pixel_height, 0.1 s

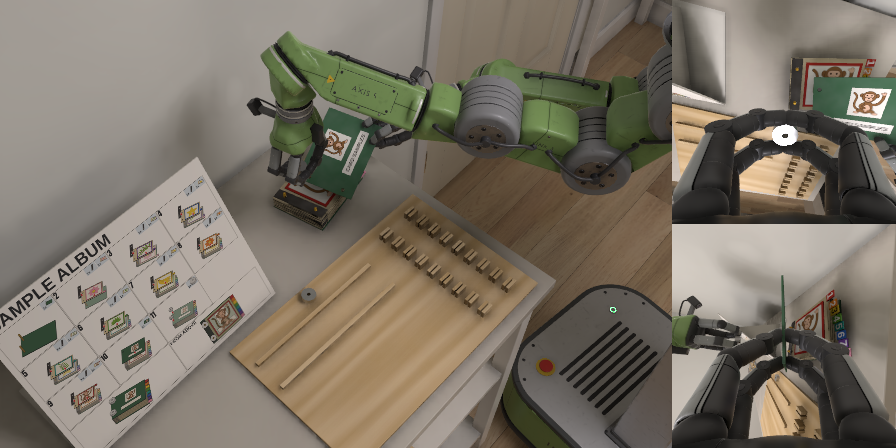R 56 1118 1043, -93 23 -28, 11 92 38, 0, tips 18 -6 145, 18 6 146, -18 7 146, -18 -5 145. L -77 1068 906, 0 100 0, 51 0 86, 0, tips 18 6 130, 18 -3 130, -18 -7 130, -18 5 131. Base. Camera 1236, -1 80 59, 100 1 0

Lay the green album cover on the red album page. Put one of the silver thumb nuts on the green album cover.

R363136110492508499500t500531478i500457465m500457465r500540467 L298171168t500497498i500505497m500507497r500494497 B500500500
